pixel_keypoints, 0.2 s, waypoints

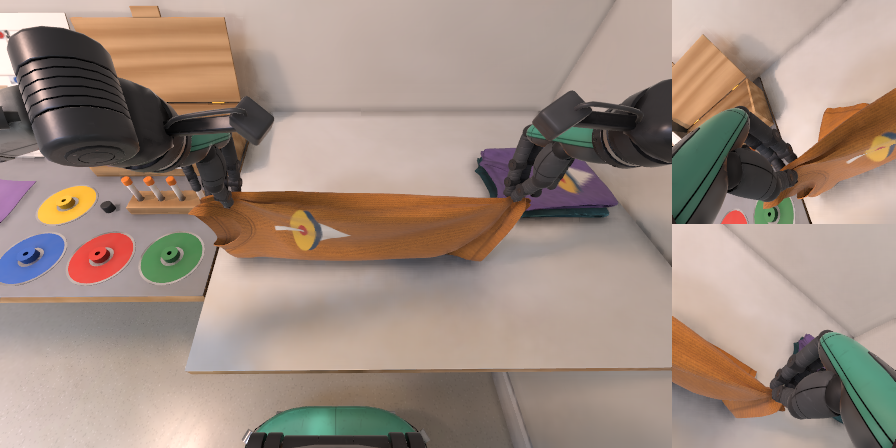R 253 -46 401, 0 61 79, 0 -79 61, 0, tips 15 44 124, 22 51 126, 4 50 126, -12 47 122, -28 49 110. L -149 -44 401, 0 60 80, 1 80 -60, 2, tips 13 -36 125, 22 -53 126, 3 -52 126, -13 -48 122, -27 -49 109. Base. Head 0 45. Camera 477, 0 -61 -79

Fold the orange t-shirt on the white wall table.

R723334552674453543669438541t505534479i497479490m500488493r500500500l500501500 L366340546396459538398446531t503479492i499510496m501507496r500500500l500499500 B500500500 E499500
